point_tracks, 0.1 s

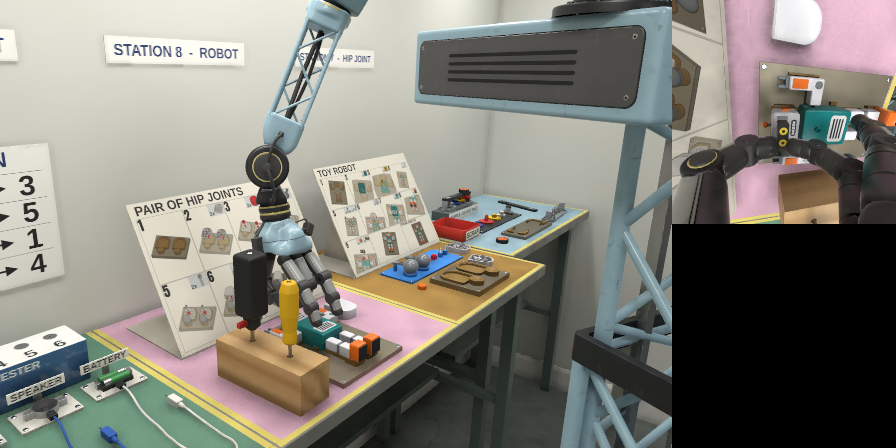R -93 162 1080, 13 98 15, 77 0 -63, 7, tips 0 -18 158, 30 95 176, 0 12 160, -30 95 176. Camera 510, 1 -96 -27
0: (279.1, 246.1, 1.061)
1: (283.0, 304.9, 1.088)
2: (292.9, 306.2, 1.071)
3: (0.000, -0.018, 0.158)
4: (0.030, 0.095, 0.176)
5: (0.000, 0.012, 0.160)
6: (-0.030, 0.095, 0.176)

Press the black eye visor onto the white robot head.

0: (279.4, 246.2, 1.060)
1: (284.6, 305.1, 1.085)
2: (291.9, 306.1, 1.073)
3: (0.000, -0.013, 0.155)
4: (0.030, 0.095, 0.175)
5: (0.000, 0.005, 0.156)
6: (-0.030, 0.094, 0.177)
